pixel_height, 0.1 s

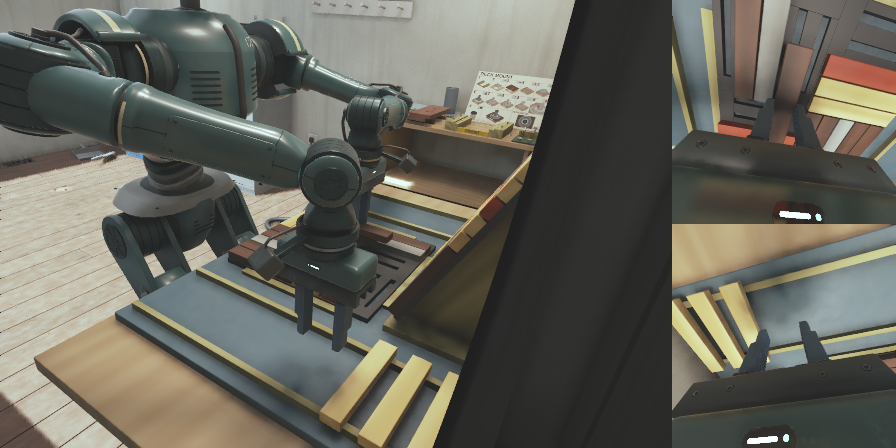R 3 350 418, 0 100 1, -84 0 54, 42. L 64 354 758, 0 100 1, -54 0 -84, 27. Base. Camera 436, 3 43 90, 100 -6 0

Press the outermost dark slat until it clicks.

R321330085500500500500 L356220082500500500492 B542504499
